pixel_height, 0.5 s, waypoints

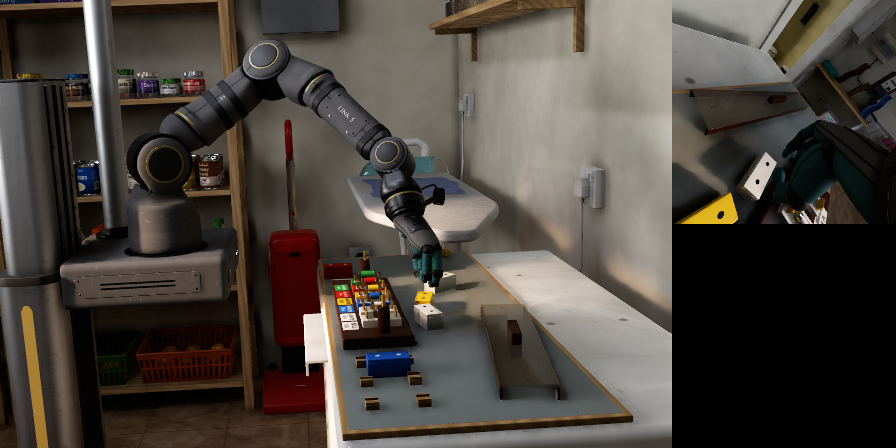R 128 328 1191, 0 100 0, 26 0 -97, 8, tips 14 25 90, 15 54 91, 6 36 62. Base. Camera 399, -1 18 98, 100 4 0

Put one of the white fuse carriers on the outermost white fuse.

R427285071500500500521t500483514i500521514m498512530 B500500500
